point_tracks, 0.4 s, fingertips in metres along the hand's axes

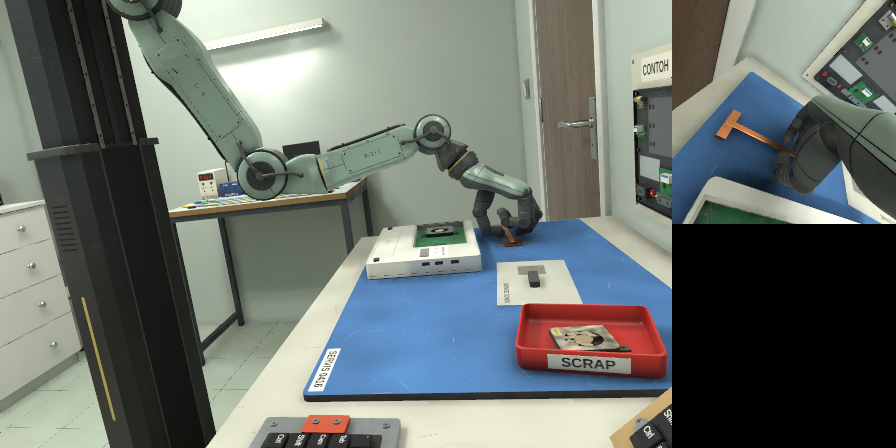R 351 28 970, 18 97 18, 92 -10 -37, 7, tips 22 37 129, 24 74 131, 8 53 90, -13 49 80. Base. Camera 273, -14 -97 -19
0: (502.4, 178.2, 0.949)
1: (502.6, 237.5, 0.975)
2: (516.7, 236.3, 0.965)
3 thumb: (0.022, 0.037, 0.129)
4 index: (0.024, 0.074, 0.131)
5 middle: (0.008, 0.053, 0.090)
6 ring: (-0.013, 0.049, 0.080)
base: (0.000, 0.000, 0.000)

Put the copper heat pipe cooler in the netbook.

0: (502.2, 179.3, 0.949)
1: (503.2, 238.5, 0.975)
2: (516.4, 237.3, 0.966)
3 thumb: (0.022, 0.038, 0.129)
4 index: (0.024, 0.073, 0.130)
5 middle: (0.009, 0.053, 0.090)
6 ring: (-0.014, 0.048, 0.080)
